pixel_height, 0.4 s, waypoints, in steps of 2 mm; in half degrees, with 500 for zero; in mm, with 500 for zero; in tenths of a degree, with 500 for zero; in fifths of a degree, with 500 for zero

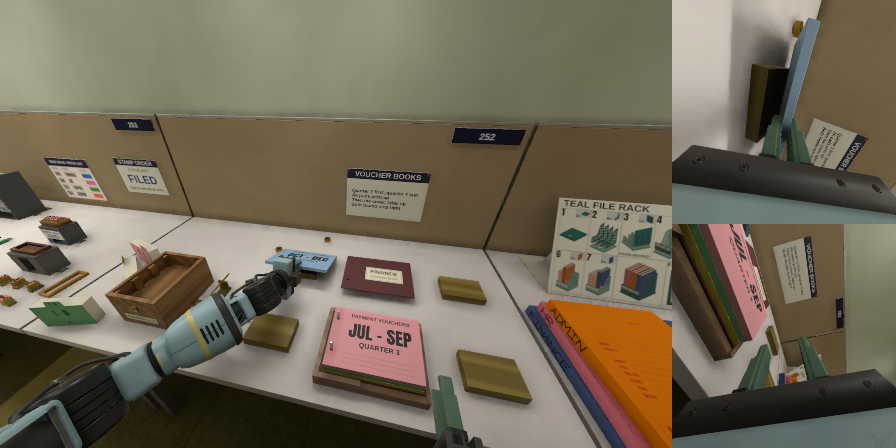R 185 453 184, 21 1 98, 0 -100 1, 40. L -125 490 552, 23 36 90, 8 -93 36, 9. Base. Head 12 31. Camera 1335, 0 52 86, 100 0 0

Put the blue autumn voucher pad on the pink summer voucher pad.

R482368454496490501500 L296264427505500499491 B500500500 E501499
